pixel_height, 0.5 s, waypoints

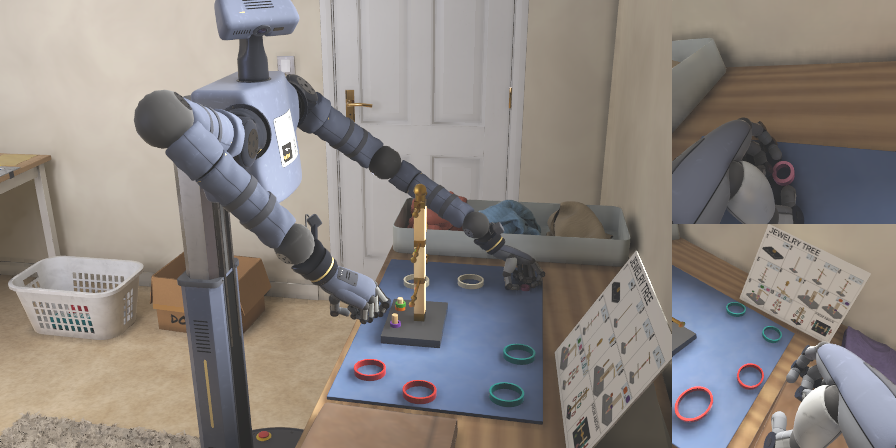R 21 671 1273, 4 96 29, 99 0 -14, 22, tips 17 21 106, 16 73 108, 6 44 74, -10 40 66, -21 39 59. L 479 886 1803, 11 88 -46, -97 0 -23, 20, tips 17 -22 106, 17 -71 107, 6 -44 75, -10 -40 66, -21 -39 60. Base. Camera 892, -1 35 94, 100 4 0

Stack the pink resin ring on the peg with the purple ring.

R359317221500500500499t500501500i500499500m500500499r500500500l499501499 L525290005500501500491t500494500i501507500m500500500r500500499l500500499 B500500500
